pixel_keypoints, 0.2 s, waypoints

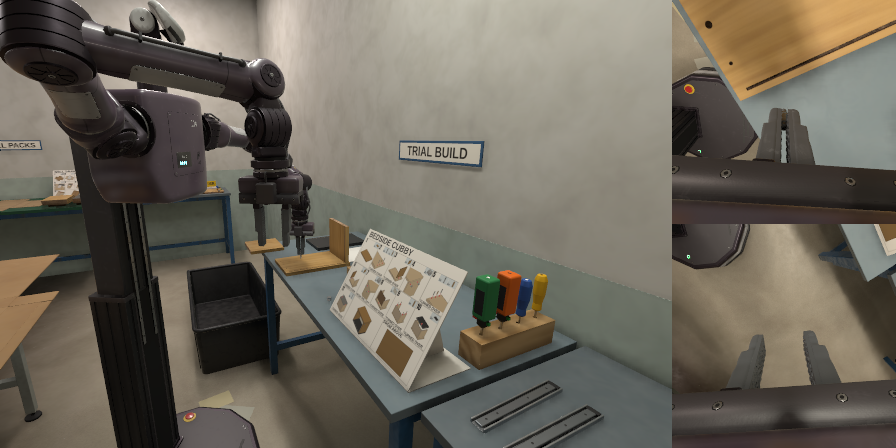R -119 29 661, 0 97 24, 100 2 -9, 36. L -145 112 1408, 0 97 24, 100 2 -9, 4. Base. Camera 556, 0 -97 -24

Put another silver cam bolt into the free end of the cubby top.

R435428500 L453499519456541519453541519 B500500500
